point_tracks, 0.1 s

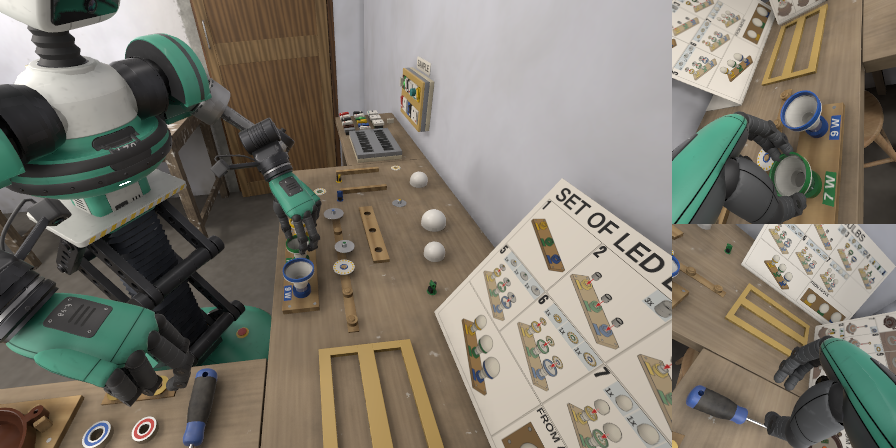R -205 169 369, 7 81 58, 100 -5 -5, 32, tips 15 23 124, 24 71 125, 6 70 125, -10 40 66, -22 39 59. L -80 35 682, 6 81 58, -66 -41 63, 43, tips 16 -18 124, 24 -75 125, 6 -76 125, -10 -43 56, -22 -42 51. Base. Camera 1297, -6 -81 -58
0: (101.9, 301.9, 0.300)
1: (131.0, 373.6, 0.371)
2: (175.6, 372.5, 0.368)
3: (0.015, 0.023, 0.124)
4: (0.024, 0.071, 0.125)
5: (0.006, 0.070, 0.125)
6: (-0.010, 0.040, 0.066)
7: (-0.022, 0.039, 0.059)
10: (288.4, 189.7, 0.612)
11: (287.9, 233.5, 0.702)
12: (305.5, 246.8, 0.662)
13: (0.016, -0.018, 0.124)
14: (0.024, -0.075, 0.125)
15: (0.006, -0.076, 0.125)
16: (-0.010, -0.043, 0.056)
17: (-0.022, -0.042, 0.051)
base: (0.000, 0.000, 0.000)

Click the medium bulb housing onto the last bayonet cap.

0: (102.7, 302.5, 0.300)
1: (131.6, 374.0, 0.371)
2: (176.3, 372.9, 0.368)
5: (0.006, 0.070, 0.126)
7: (-0.021, 0.039, 0.059)
10: (289.3, 193.6, 0.618)
11: (290.6, 237.8, 0.703)
12: (304.0, 248.1, 0.672)
13: (0.019, -0.061, 0.108)
14: (0.021, -0.052, 0.119)
15: (0.005, -0.054, 0.118)
16: (-0.011, -0.043, 0.056)
17: (-0.021, -0.042, 0.051)
